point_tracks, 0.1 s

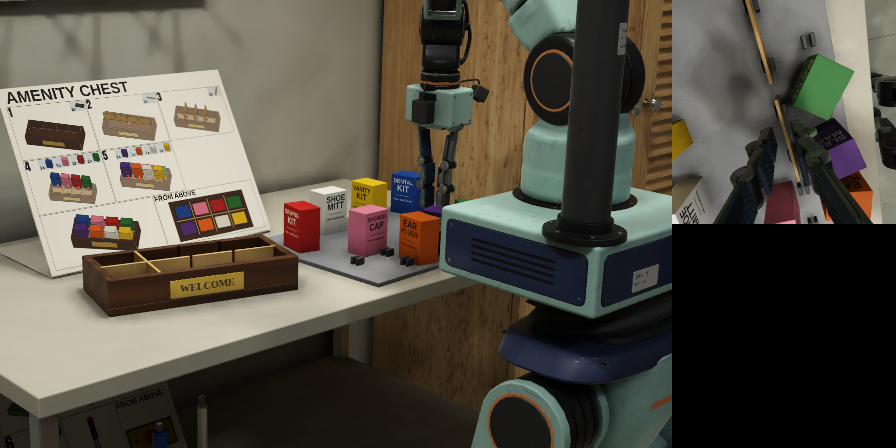R 164 -46 1855, -2 96 27, 72 20 -66, 20. Base. Camera 1389, 2 -96 -26
0: (437.2, 123.6, 1.822)
1: (424.9, 192.9, 1.868)
2: (443.7, 197.3, 1.841)
base: (0.000, 0.000, 0.000)

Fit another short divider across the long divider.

0: (436.7, 136.0, 1.828)
1: (424.3, 204.8, 1.874)
2: (443.0, 209.4, 1.847)
